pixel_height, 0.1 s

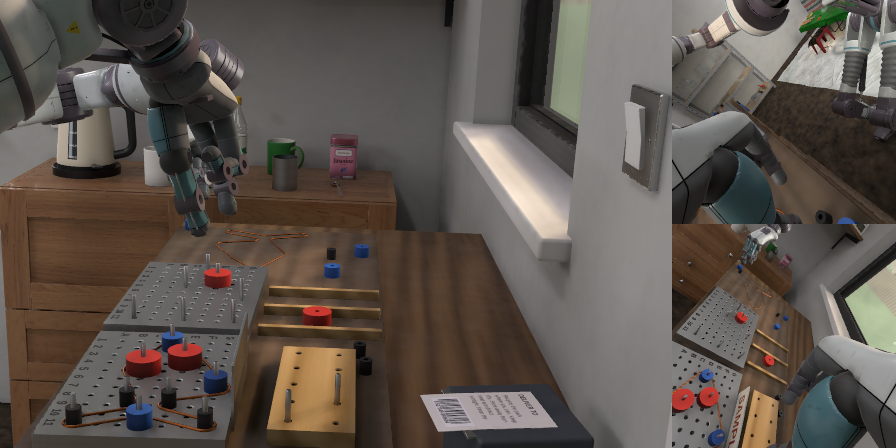R -118 220 893, 21 98 -2, 27 -4 96, 32, tips 21 22 153, 21 95 155, 8 54 92. L -246 370 1608, 18 98 -11, 37 4 93, 22, tips 21 -28 153, 22 -88 155, 9 -54 93. Camera 463, 1 25 97, 100 -4 0

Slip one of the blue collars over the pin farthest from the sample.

R212206242500500500499i500500500m500500500 L192197073501500501501t500499500i500500500m500500500
